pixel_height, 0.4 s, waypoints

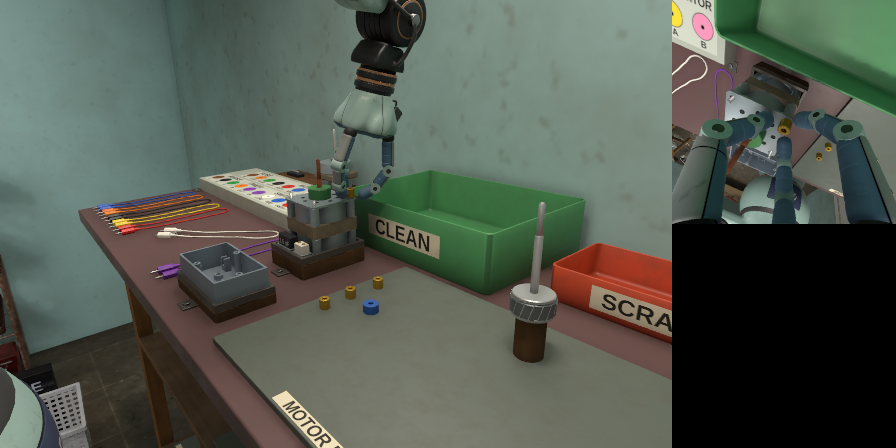R 14 178 717, -26 97 3, 43 15 -89, 26, tips 0 -21 146, 18 11 146, -18 11 146. Base. Camera 300, -1 31 95, 100 5 0

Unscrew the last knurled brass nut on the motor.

R349187122474602499492t500505500i497498500m504498500 B500500500
